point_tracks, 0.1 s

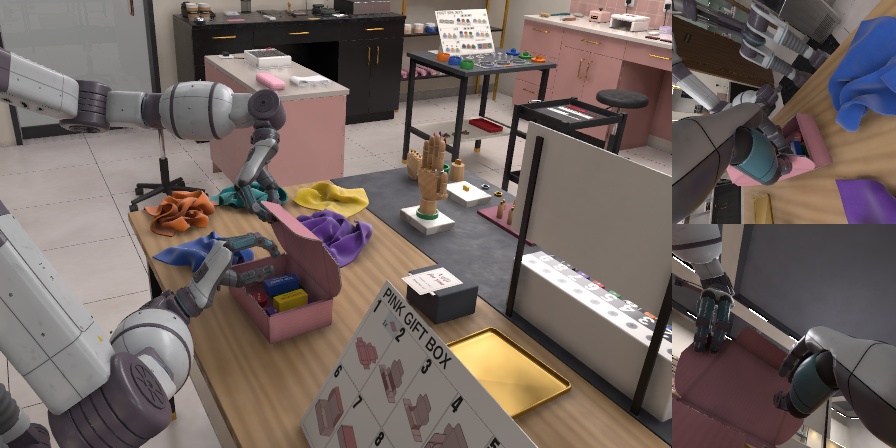R -142 75 1308, 88 -3 47, 17 -91 -37, 25, tips 21 35 153, 29 81 153, 6 79 153. L -148 -23 1470, 48 87 9, 66 -42 62, 0, tips 22 -49 152, 33 -64 153, 7 -70 154. Base. Camera 794, 3 -90 -44
0: (210.8, 262.1, 1.252)
1: (265.6, 268.5, 1.316)
2: (268.3, 249.2, 1.300)
3: (0.021, 0.035, 0.153)
4: (0.029, 0.081, 0.153)
5: (0.006, 0.079, 0.153)
10: (246.9, 168.0, 1.459)
11: (275.0, 211.4, 1.476)
12: (268.8, 214.9, 1.463)
13: (0.022, -0.049, 0.152)
14: (0.033, -0.064, 0.153)
15: (0.007, -0.070, 0.154)
base: (0.000, 0.000, 0.000)

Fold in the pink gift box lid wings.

0: (206.2, 252.6, 1.238)
1: (260.2, 263.8, 1.305)
2: (264.6, 243.3, 1.289)
3: (0.021, 0.034, 0.153)
4: (0.030, 0.082, 0.154)
5: (0.006, 0.082, 0.153)
10: (246.5, 168.2, 1.458)
11: (274.6, 211.6, 1.476)
12: (268.5, 215.1, 1.463)
13: (0.026, -0.081, 0.138)
14: (0.029, -0.045, 0.143)
15: (0.007, -0.057, 0.148)
